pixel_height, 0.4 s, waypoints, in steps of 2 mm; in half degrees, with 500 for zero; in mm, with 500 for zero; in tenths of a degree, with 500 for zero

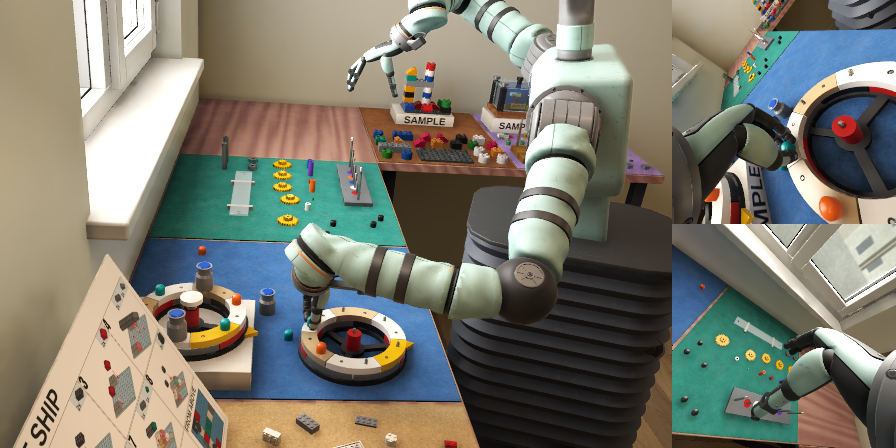R 111 373 1480, 0 100 0, -96 0 27, 81, tips 13 -10 103, 18 89 104, 3 90 105. L 14 632 950, 0 100 0, 8 0 -100, 8, tips 10 -29 104, 19 -48 105, 2 -51 105. Base. Camera 1428, 3 43 90, 100 -8 0

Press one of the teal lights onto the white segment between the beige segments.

R372089528500500500500 L302313403500499500518t501509500i500488500m501492500 B501499499
